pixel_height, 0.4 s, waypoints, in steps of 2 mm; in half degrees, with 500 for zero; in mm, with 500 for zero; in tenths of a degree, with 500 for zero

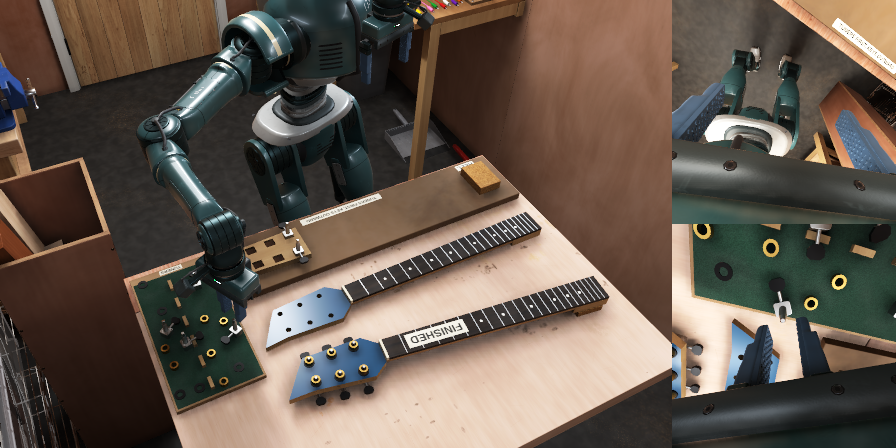R -188 996 742, -1 100 0, -81 -1 59, 25. L 107 791 1237, 0 100 0, -71 0 -71, 110. Base. Camera 2036, 0 72 70, 100 0 0

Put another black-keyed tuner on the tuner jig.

R234326495499500499500 L384066622 B500500500
